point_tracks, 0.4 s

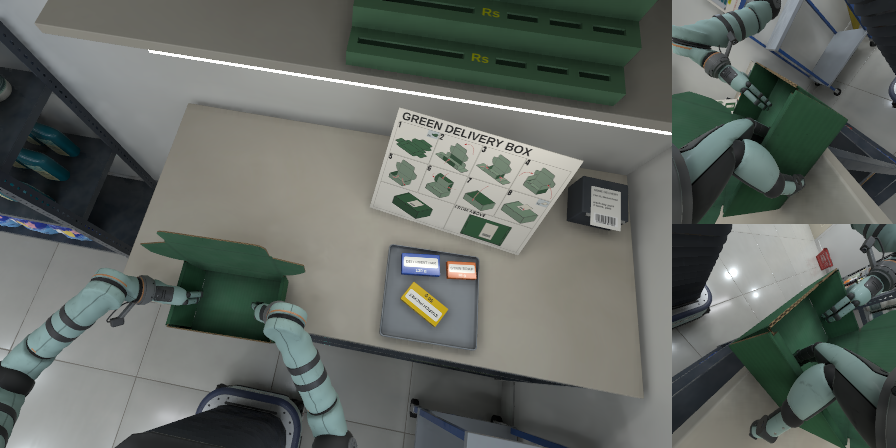R -144 220 969, 29 11 95, -95 -12 30, 81, tips 13 -6 103, 18 91 103, 4 90 105. L -376 179 979, 4 10 99, -99 -13 5, 34, tips 13 -18 104, 17 -65 106, 4 -63 106. Base. Camera 1861, 1 -34 -94
0: (254.4, 316.4, 0.854)
1: (296.0, 314.6, 0.954)
2: (259.7, 307.0, 0.984)
3: (0.013, -0.006, 0.103)
4: (0.018, 0.091, 0.103)
5: (0.004, 0.090, 0.105)
10: (163.7, 298.1, 0.860)
11: (176.0, 292.2, 0.981)
12: (196.6, 295.1, 0.978)
13: (0.013, -0.018, 0.104)
14: (0.017, -0.065, 0.106)
15: (0.004, -0.063, 0.106)
base: (0.000, 0.000, 0.000)

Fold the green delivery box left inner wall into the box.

0: (254.6, 316.2, 0.860)
1: (296.8, 314.8, 0.958)
2: (261.0, 307.3, 0.990)
4: (0.018, 0.093, 0.101)
5: (0.005, 0.087, 0.106)
10: (164.0, 296.0, 0.866)
11: (177.0, 290.5, 0.987)
12: (195.8, 293.1, 0.984)
13: (0.013, -0.021, 0.104)
14: (0.017, -0.064, 0.106)
15: (0.004, -0.063, 0.105)
